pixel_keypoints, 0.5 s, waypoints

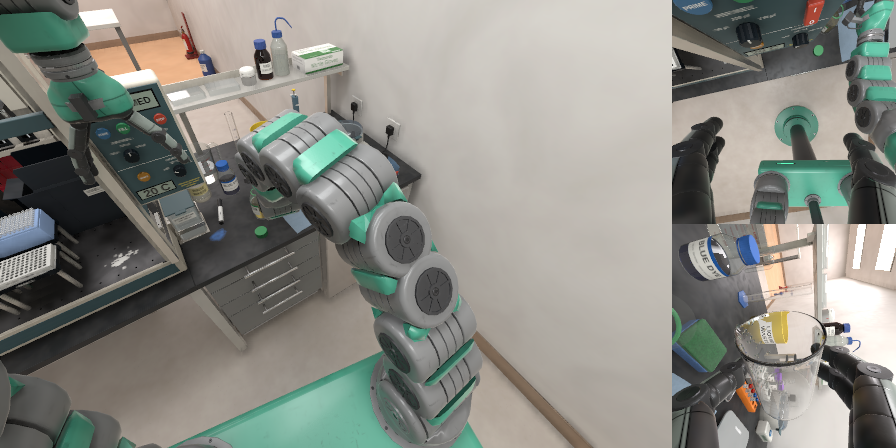R -242 -216 937, -32 -58 75, 1 -79 -61, 63, tips 0 -42 145, 12 37 147, -12 38 147. L -349 -105 470, 0 65 76, 95 -24 21, 126, tips 0 75 145, 12 -74 147, -12 -74 147. Camera 768, 0 -65 -76

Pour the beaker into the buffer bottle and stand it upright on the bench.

R442407557432406540438381575t500533492i500474494m500474495 L254305500
